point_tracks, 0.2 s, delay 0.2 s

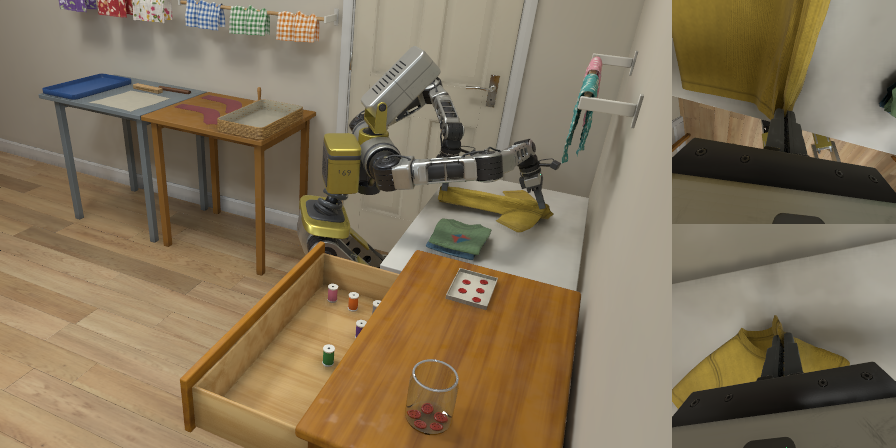R 709 -67 1950, 39 88 28, -35 42 -84, 3. L 395 -135 2047, -5 88 46, -34 42 -84, 3. Base. Camera 1644, 5 -88 -46
0: (530.8, 172.1, 1.917)
1: (541.0, 202.3, 1.960)
2: (540.8, 205.0, 1.940)
10: (448.9, 154.5, 1.992)
11: (443.5, 186.9, 2.038)
12: (444.7, 184.6, 2.057)
base: (0.000, 0.000, 0.000)

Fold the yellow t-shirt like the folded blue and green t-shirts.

0: (533.4, 160.2, 1.924)
1: (543.6, 190.7, 1.966)
2: (543.4, 192.9, 1.949)
10: (451.5, 143.3, 2.000)
11: (446.2, 175.7, 2.047)
12: (447.1, 173.8, 2.064)
